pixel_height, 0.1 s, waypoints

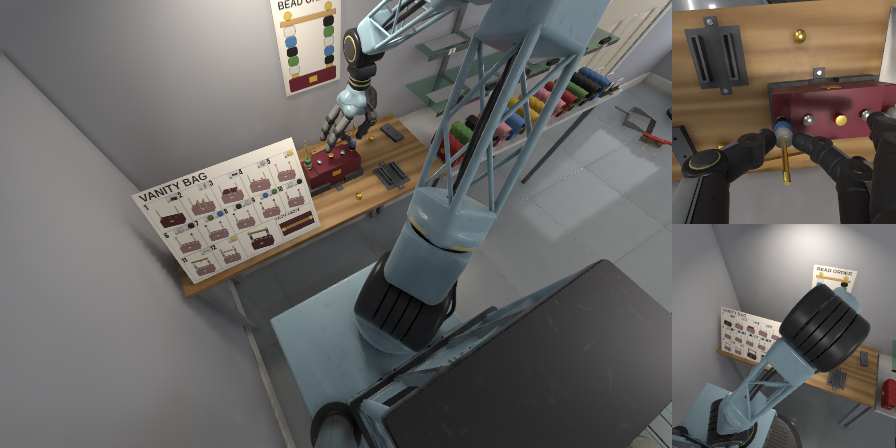R 58 637 720, -4 100 -2, -93 -4 -37, 16, tips 0 -21 175, 30 100 174, 0 19 177, -30 94 177. Camera 800, 0 86 51, 100 0 0

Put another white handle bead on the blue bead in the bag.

R352134163499501500486t500503499i500499500m500495498r500500500
